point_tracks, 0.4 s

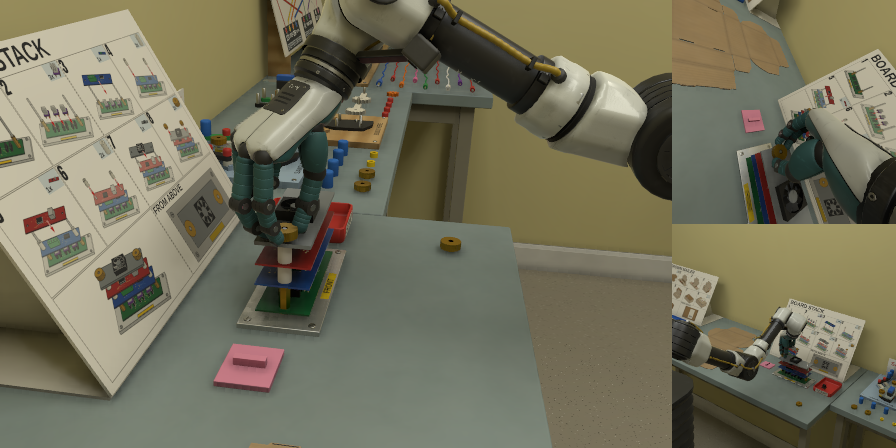R -51 1 671, -3 92 39, -78 23 -59, 18, tips 15 28 125, 24 61 126, 6 62 125, -10 41 65, -21 39 59. Base. Camera 372, 3 -92 -40
0: (282.3, 101.6, 0.624)
1: (298.5, 219.6, 0.682)
2: (266.0, 228.6, 0.660)
3: (0.015, 0.028, 0.125)
4: (0.024, 0.061, 0.126)
5: (0.006, 0.062, 0.125)
6: (-0.010, 0.041, 0.065)
7: (-0.021, 0.039, 0.059)
base: (0.000, 0.000, 0.000)

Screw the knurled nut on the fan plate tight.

0: (282.7, 101.8, 0.624)
1: (293.5, 222.6, 0.675)
2: (271.6, 225.3, 0.668)
3: (0.018, 0.060, 0.112)
4: (0.021, 0.042, 0.119)
5: (0.006, 0.048, 0.119)
6: (-0.010, 0.041, 0.061)
7: (-0.020, 0.040, 0.055)
base: (0.000, 0.000, -0.001)
